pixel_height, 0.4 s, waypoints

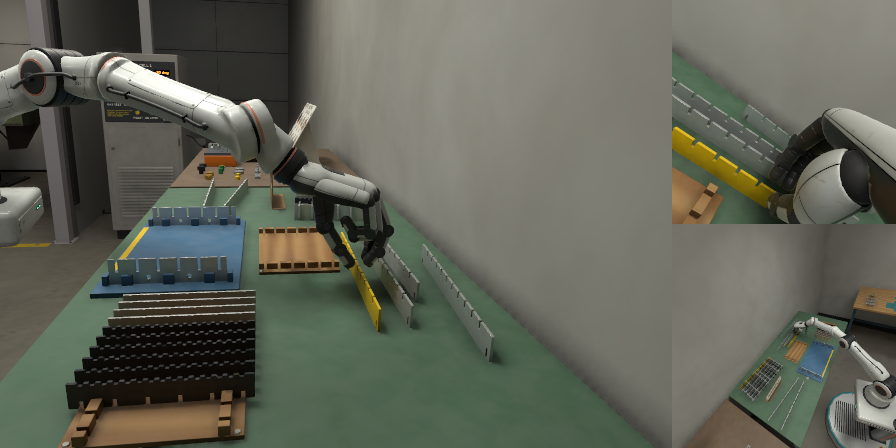R 46 291 850, 22 97 4, 97 -23 13, 13, tips 21 50 176, 33 84 178, 9 83 177, -14 57 94, -30 55 85. Base. Camera 344, 1 26 96, 100 -2 0

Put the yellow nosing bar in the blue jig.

R356263038t500500500i500499500r500500499l500501499 B500500500
